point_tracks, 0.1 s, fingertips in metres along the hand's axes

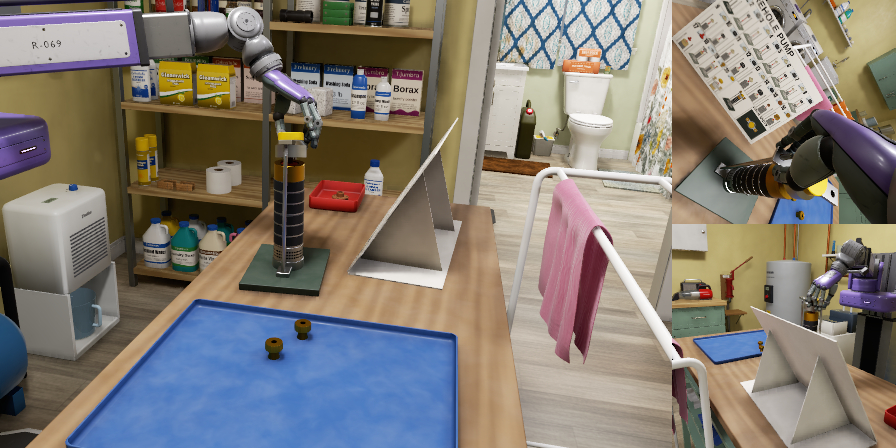R -82 -160 1155, -9 99 13, 99 10 -7, 19, tips 11 34 123, 23 68 124, 3 67 126, -13 91 119, -28 91 104. Base. Camera 503, 5 -94 -34
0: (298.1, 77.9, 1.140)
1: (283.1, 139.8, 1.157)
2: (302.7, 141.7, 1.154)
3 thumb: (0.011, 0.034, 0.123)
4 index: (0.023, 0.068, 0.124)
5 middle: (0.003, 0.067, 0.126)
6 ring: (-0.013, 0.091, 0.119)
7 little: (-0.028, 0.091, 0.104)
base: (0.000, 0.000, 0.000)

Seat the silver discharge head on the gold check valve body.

0: (298.2, 76.3, 1.138)
1: (286.6, 138.6, 1.155)
2: (299.2, 139.9, 1.153)
3 thumb: (0.011, 0.038, 0.123)
4 index: (0.023, 0.066, 0.124)
5 middle: (0.003, 0.062, 0.125)
7 little: (-0.028, 0.091, 0.103)
